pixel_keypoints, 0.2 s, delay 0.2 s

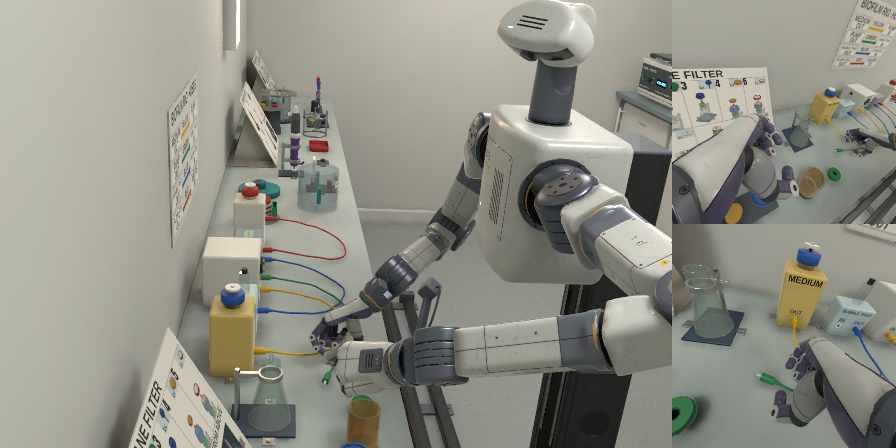R -4 286 1534, -14 99 -4, -97 -13 20, 22, tips 16 21 106, 17 72 108, 6 44 74, -10 41 65, -22 39 59. L 43 229 1137, 4 40 91, 99 9 -8, 21, tips 17 -22 106, 17 -72 107, 6 -44 74, -10 -40 66, -21 -39 60. Base. Camera 870, 6 -93 -37

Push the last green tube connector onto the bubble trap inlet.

R504623500508710500486704500t500500500i500500500m500500500r500500499l500500500 L526687500540718500511713500t500500500m500500500r500500500l500500500 B500500500
